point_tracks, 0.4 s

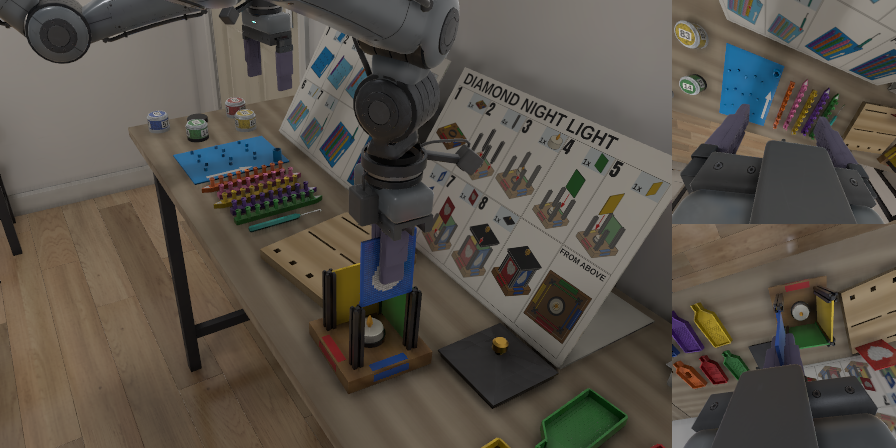R 62 52 720, 0 85 53, -43 -48 77, 6. L -130 -287 1180, 0 84 54, 63 41 -65, 94. Base. Camera 592, 0 -84 -54
0: (391.8, 177.4, 0.657)
1: (392.7, 273.3, 0.710)
2: (381.7, 261.4, 0.731)
10: (264.3, 11.6, 1.116)
11: (285.2, 83.1, 1.143)
12: (252.2, 68.1, 1.217)
base: (0.000, 0.000, 0.000)

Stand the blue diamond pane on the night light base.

0: (391.4, 185.3, 0.662)
1: (391.1, 278.5, 0.718)
2: (382.6, 269.3, 0.733)
